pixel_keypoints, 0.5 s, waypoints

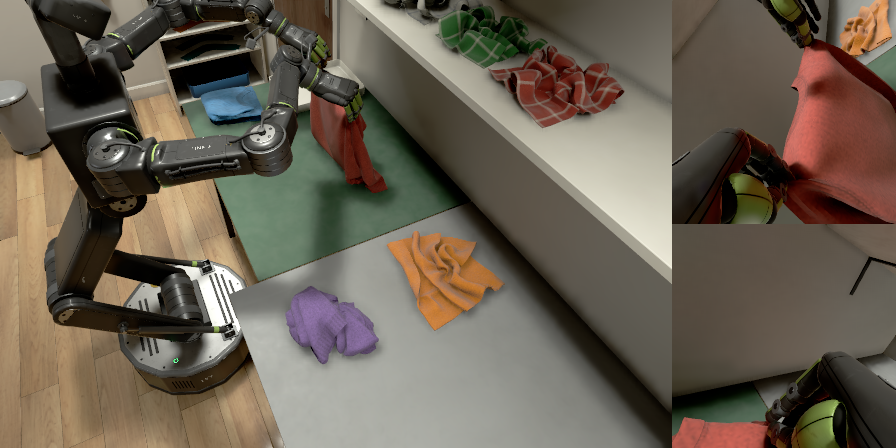R 52 -308 1199, 39 45 80, 87 10 -48, 0, tips 16 38 123, 23 48 125, 4 45 125, -12 47 122, -28 49 110. L -67 -476 1358, 37 45 81, -82 -26 52, 0, tips 13 -60 116, 21 -64 125, 3 -67 124, -12 -62 121, -28 -85 110. Base. Camera 1803, 0 -65 -76

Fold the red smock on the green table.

R488311523500357521505358522t502520491i496486494m500495496r500500500l500500500 L449246520462292518466293518t507482487i499521491m501508497r500500500 B500500500
